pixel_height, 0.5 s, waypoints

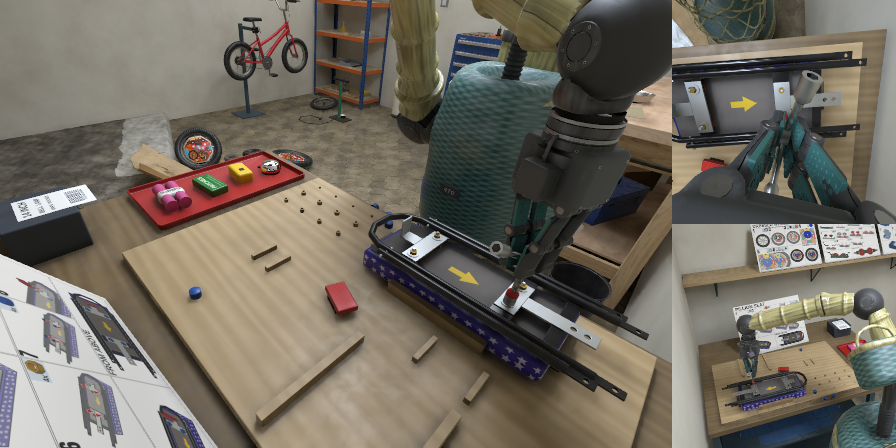R 247 261 331, 3 100 0, 38 -1 -92, 11. Camera 415, 3 56 83, 100 -5 0

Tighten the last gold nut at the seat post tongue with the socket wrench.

R528254156500607501497
